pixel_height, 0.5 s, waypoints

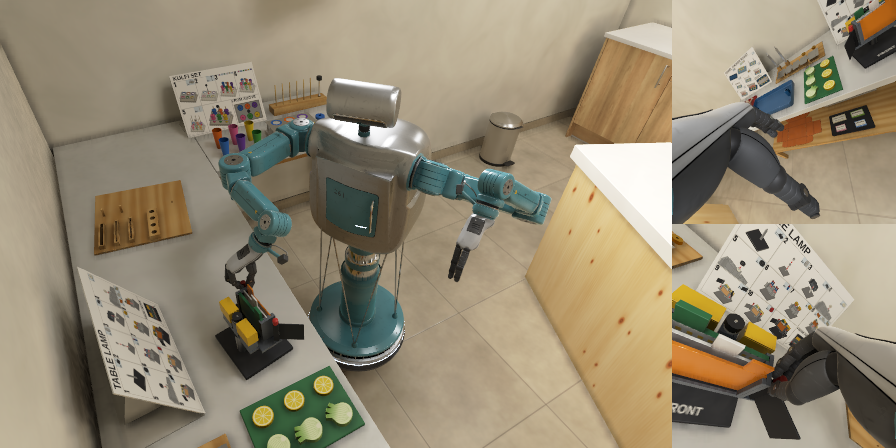R -239 955 828, -2 100 4, -95 0 -31, 6, tips 15 35 125, 23 54 124, 6 59 126. L 353 827 807, 0 100 0, 50 0 86, 96, tips 15 12 123, 21 -106 124, 4 -106 125. Base. Camera 1129, 2 66 75, 100 -3 0

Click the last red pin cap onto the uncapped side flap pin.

R243283174500500500519t500489499i500512500m500508499 L459260302 B500500500
